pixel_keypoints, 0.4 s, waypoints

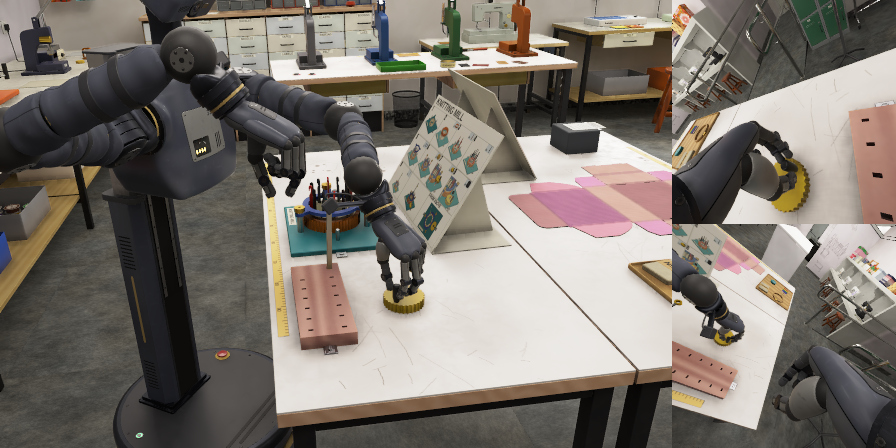R -82 -52 872, 3 91 41, 100 -3 -2, 4, tips 15 33 125, 16 61 125, 6 43 74, -10 40 66, -21 39 59. L 115 121 1127, 4 91 41, -66 -29 70, 19, tips 15 -29 124, 23 -63 126, 6 -63 125, -10 -40 67, -21 -39 60. Base. Camera 629, -3 -91 -41

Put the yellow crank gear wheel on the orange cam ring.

R437325499434447499453445499t500499500i499500500m500500500r500501499l500500499 L560508500555590496564597504t500494500i500509500m500508500r500500499l500499500 B500500500
